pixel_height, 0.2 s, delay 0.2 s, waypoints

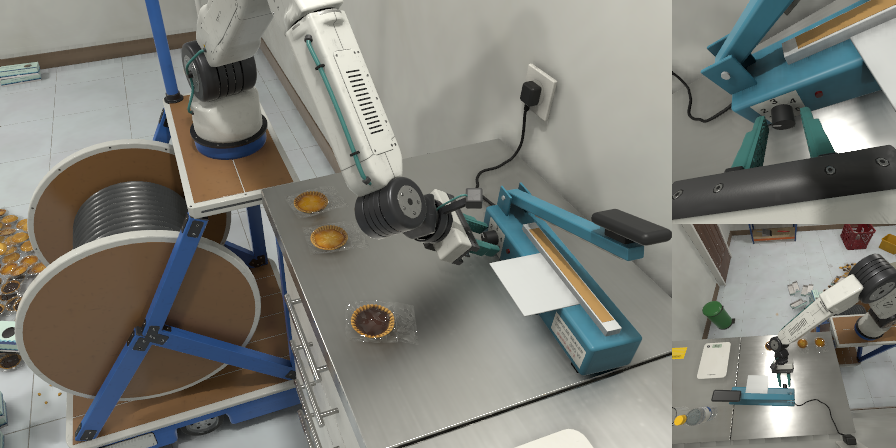R 237 646 724, 76 56 32, 24 21 -95, 39. Camera 686, -1 64 77, 100 2 0

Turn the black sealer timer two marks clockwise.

R484237040466500492500
